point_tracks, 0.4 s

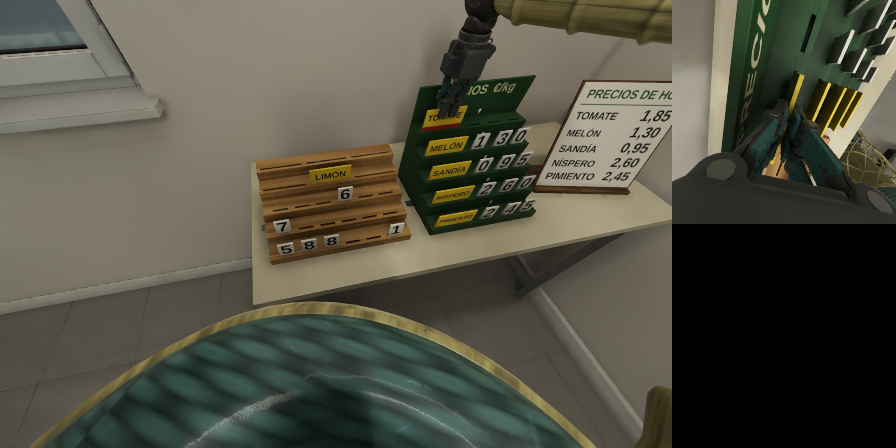R 295 -304 660, 0 61 79, 21 78 -59, 4. Base. Head 18 53. Camera 601, 0 -60 -80
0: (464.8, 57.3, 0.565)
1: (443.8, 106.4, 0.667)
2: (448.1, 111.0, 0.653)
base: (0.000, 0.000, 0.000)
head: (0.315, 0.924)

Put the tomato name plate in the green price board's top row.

0: (462.6, 63.7, 0.575)
1: (442.6, 111.4, 0.676)
2: (446.1, 115.2, 0.664)
head: (0.316, 0.923)
